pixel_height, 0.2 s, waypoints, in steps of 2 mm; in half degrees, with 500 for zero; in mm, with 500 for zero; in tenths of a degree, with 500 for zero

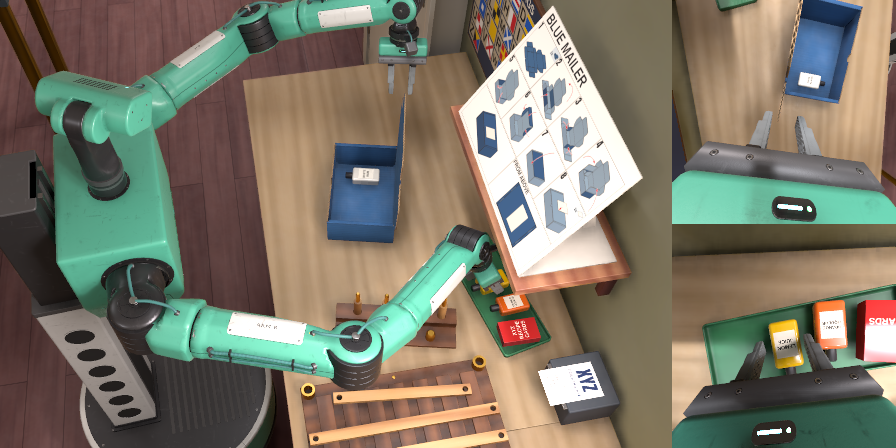R 344 1478 868, 41 90 15, 34 0 -94, 57. L 142 1276 1278, -1 95 -30, -100 1 7, 35. Base. Camera 2373, -1 82 57, 100 1 0

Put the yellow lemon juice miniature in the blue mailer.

R492278442500500500500 L400087548500500500501 B500500500
